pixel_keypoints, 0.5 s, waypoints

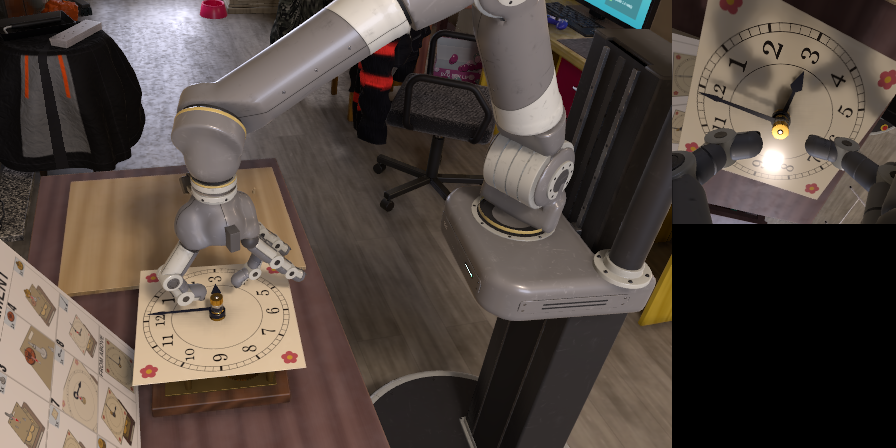R -175 98 948, -8 80 59, 84 -26 47, 40, tips 0 -33 158, 30 125 157, 0 31 160, -30 119 162. Base. Camera 1640, 7 -80 -59

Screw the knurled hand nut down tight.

R397434463378547465419528468t500499500i500501500m500500500r500505495 B500500500
